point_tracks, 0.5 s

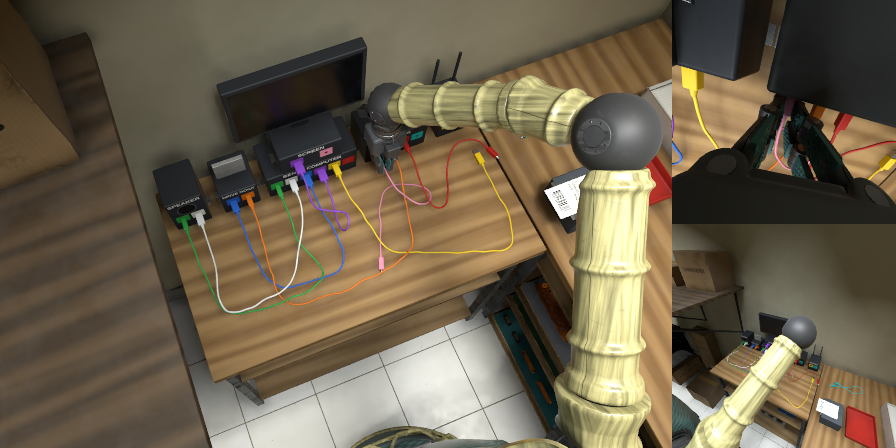R 109 -150 1424, 1 39 92, 93 -34 13, 11. Camera 1320, -1 -38 -92
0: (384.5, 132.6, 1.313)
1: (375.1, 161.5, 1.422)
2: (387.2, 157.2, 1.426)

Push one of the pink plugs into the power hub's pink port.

0: (383.8, 131.5, 1.315)
1: (376.7, 159.7, 1.424)
2: (384.5, 156.9, 1.427)
